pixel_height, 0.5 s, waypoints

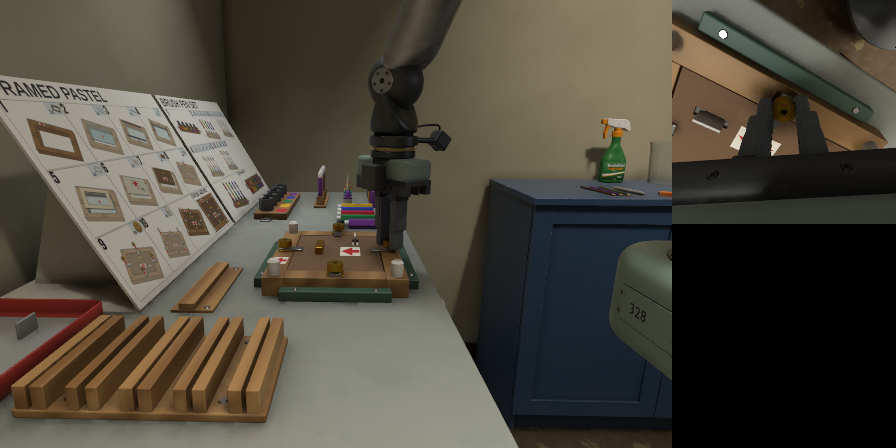R 81 174 627, 0 100 0, 56 0 -83, 18. Base. Camera 219, 0 23 97, 100 0 0

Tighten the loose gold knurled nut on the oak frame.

R389238045500633499482
